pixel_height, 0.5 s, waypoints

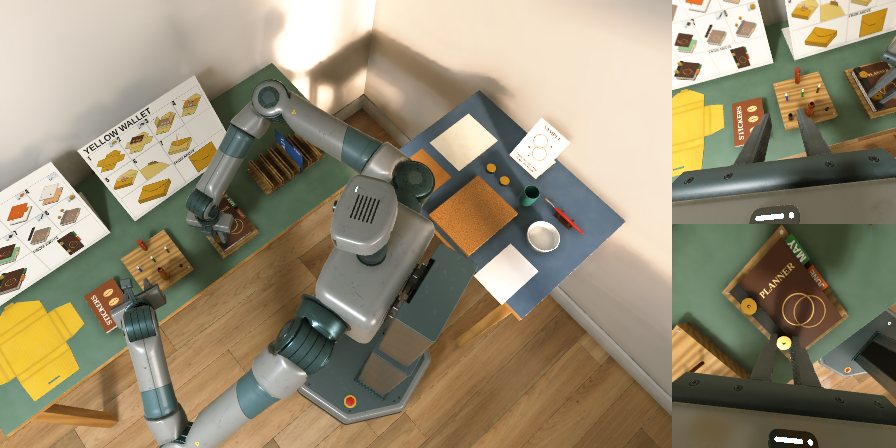R -328 1578 613, 0 100 1, 98 0 -19, 23. L -511 1442 405, -34 77 54, 85 0 53, 44. Base. Camera 1628, 3 92 39, 100 -3 0

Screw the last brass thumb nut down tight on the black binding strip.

R218237049499513500511 L137287186 B500500500
